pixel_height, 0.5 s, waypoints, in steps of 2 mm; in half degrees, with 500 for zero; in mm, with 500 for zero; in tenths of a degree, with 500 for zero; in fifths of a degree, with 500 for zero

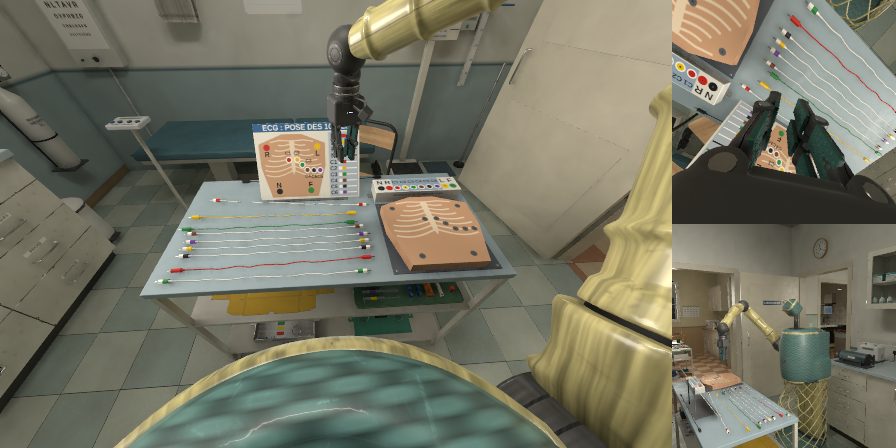R 23 328 589, 0 100 -1, -92 -1 -39, 21. Base. Head -8 47. Camera 1457, 0 73 68, 100 0 0

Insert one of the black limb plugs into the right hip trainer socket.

R367144545499431498500 B500500500
